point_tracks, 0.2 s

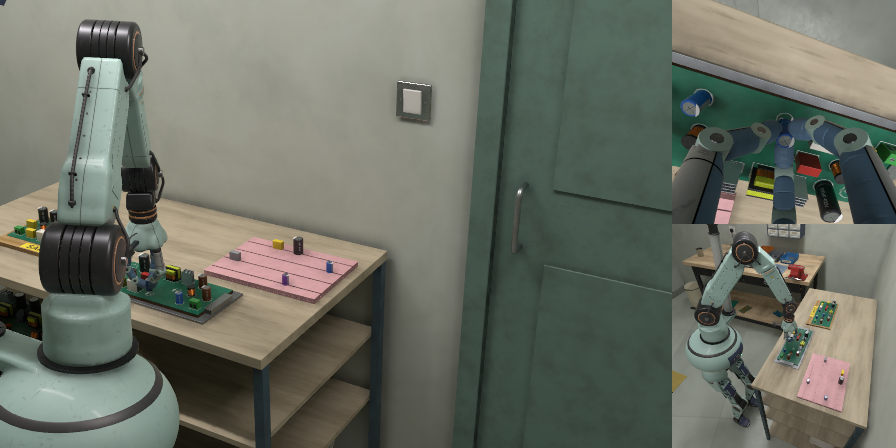R -414 126 1874, -1 91 40, -76 -27 59, 9, tips 0 -11 145, 11 6 145, -11 7 145. Base. Camera 918, 1 -92 -40
0: (143.4, 230.5, 1.826)
1: (151.9, 282.0, 1.866)
2: (143.8, 278.0, 1.883)
3: (0.000, -0.011, 0.145)
4: (0.011, 0.006, 0.145)
5: (-0.011, 0.007, 0.145)
base: (0.000, 0.000, 0.000)

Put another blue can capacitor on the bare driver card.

0: (143.5, 232.0, 1.827)
1: (153.5, 284.1, 1.864)
2: (142.5, 278.7, 1.887)
3: (0.000, 0.011, 0.131)
4: (-0.018, -0.009, 0.122)
5: (0.020, -0.008, 0.121)
